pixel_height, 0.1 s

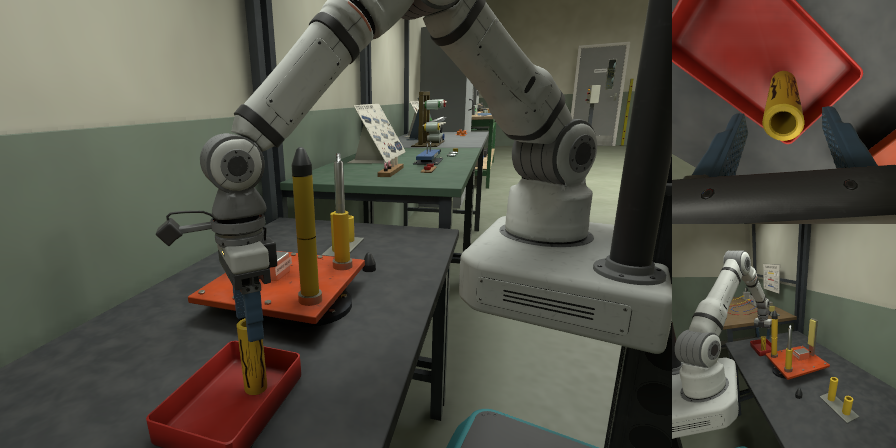R -136 291 527, 0 100 0, -42 0 91, 62. Camera 409, -1 28 96, 100 4 0

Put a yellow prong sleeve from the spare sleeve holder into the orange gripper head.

R247291156499504499500
